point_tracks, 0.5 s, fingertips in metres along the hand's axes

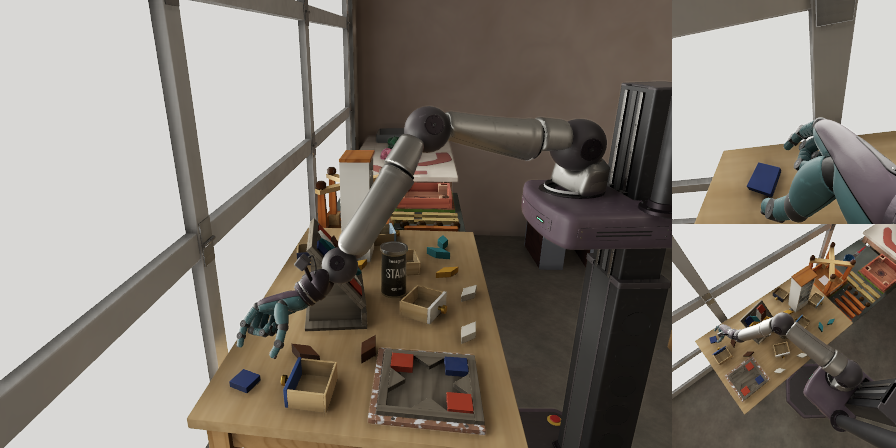R -161 250 960, -31 89 -34, -88 -13 46, 46, tips 15 5 125, 15 89 125, 6 43 74, -10 40 66, -22 39 60. Base. Camera 628, -4 -94 -35
0: (277.0, 290.1, 1.000)
1: (269.6, 349.3, 0.944)
2: (243.5, 341.1, 0.975)
3 thumb: (0.015, 0.005, 0.125)
4 index: (0.015, 0.089, 0.125)
5 middle: (0.006, 0.043, 0.074)
6 ring: (-0.010, 0.040, 0.066)
7 little: (-0.022, 0.039, 0.060)
base: (0.000, 0.000, 0.000)

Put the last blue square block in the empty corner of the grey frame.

0: (274.3, 294.4, 0.999)
1: (265.5, 353.7, 0.943)
2: (240.0, 345.0, 0.974)
6 ring: (-0.010, 0.040, 0.065)
7 little: (-0.021, 0.039, 0.059)
